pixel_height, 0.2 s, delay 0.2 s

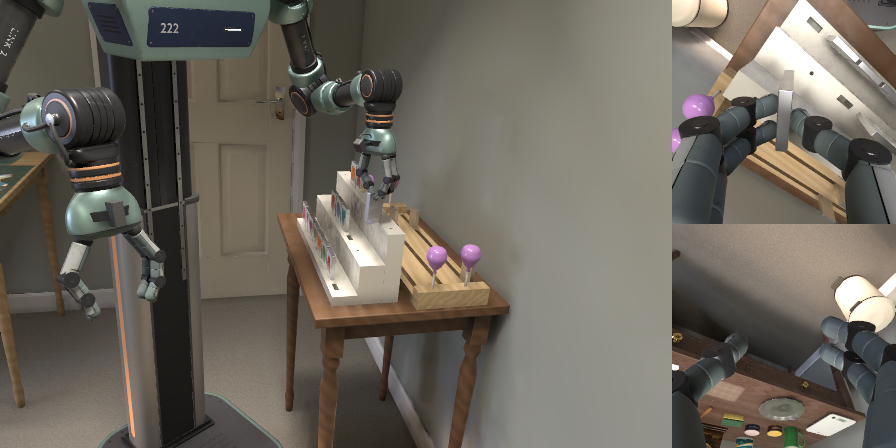R -262 365 616, 15 98 -14, 68 0 74, 56, tips 0 -37 145, 12 36 146, -12 36 146. L 113 373 1152, 4 100 -4, -75 5 66, 5, tips 0 12 145, 12 -11 147, -12 -11 147. Base. Camera 630, 2 37 93, 100 -6 0

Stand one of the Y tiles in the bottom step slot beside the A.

R119297265500500500501t500500500i500500500m500500500 L347213210500435500495t500490496i500508497m500508497 B500500500
